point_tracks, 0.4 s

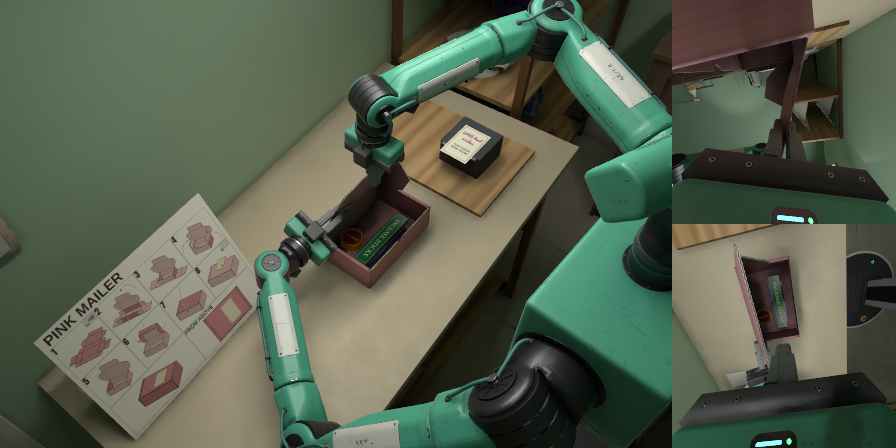R 78 -91 1265, 6 60 80, 76 49 -42, 0. L 10 -27 1374, 67 -60 43, -70 -70 12, 7. Base. Camera 1253, -6 -60 -80
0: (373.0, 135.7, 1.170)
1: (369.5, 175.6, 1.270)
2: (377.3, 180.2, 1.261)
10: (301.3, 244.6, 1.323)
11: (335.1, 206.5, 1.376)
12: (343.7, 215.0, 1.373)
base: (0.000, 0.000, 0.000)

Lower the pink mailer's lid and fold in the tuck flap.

0: (364.8, 153.0, 1.176)
1: (362.3, 191.3, 1.276)
2: (370.0, 196.0, 1.268)
10: (311.6, 255.2, 1.323)
11: (346.3, 217.9, 1.375)
12: (351.8, 225.2, 1.378)
